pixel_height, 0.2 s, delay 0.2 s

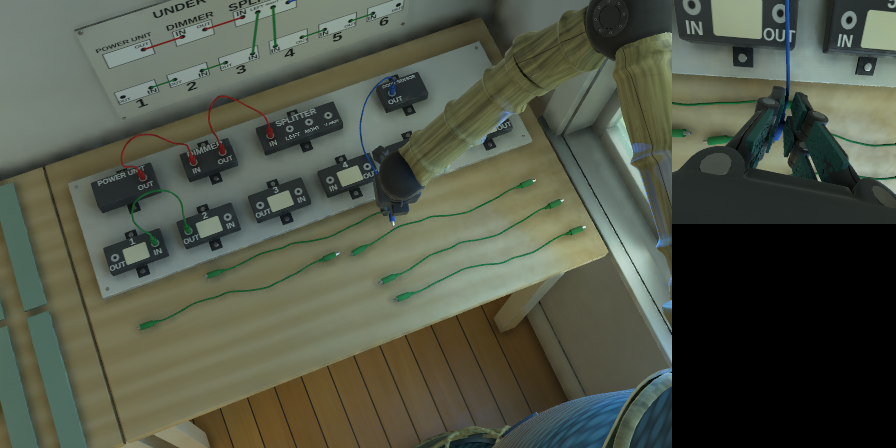R 116 1513 620, -3 98 18, 99 0 15, 11. Camera 1571, 0 94 35, 100 0 0

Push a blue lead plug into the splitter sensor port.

R370166104558498510489
